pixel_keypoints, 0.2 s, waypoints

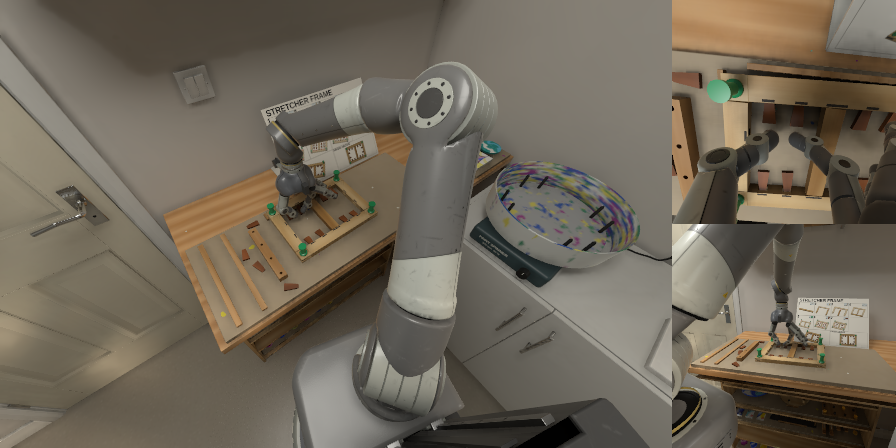R -120 -45 851, -1 63 77, 78 -48 40, 12, tips 0 -19 175, 30 125 157, 0 16 178, -30 124 157. Camera 690, 0 -63 -78

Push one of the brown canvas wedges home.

R458441510457485508467477512t500499500i500500500m500500500r500500500
